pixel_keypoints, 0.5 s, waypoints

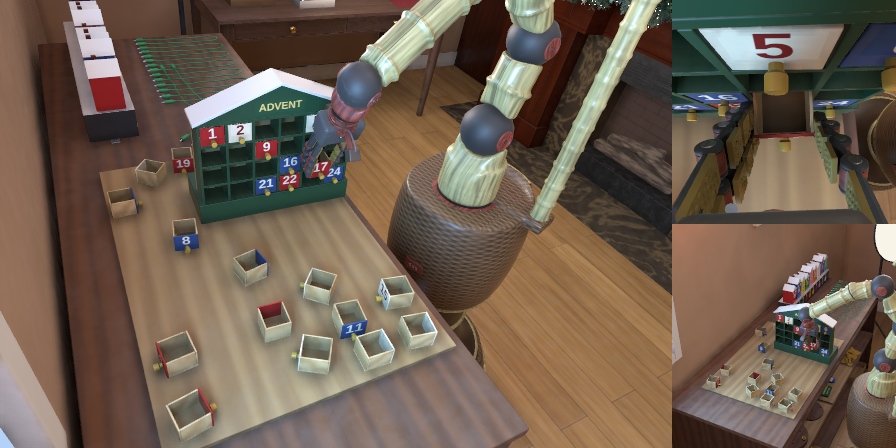R -37 -140 1116, -28 39 88, 90 -21 38, 49. Camera 778, 11 -75 -65

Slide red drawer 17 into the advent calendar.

R496361502466410500498403503
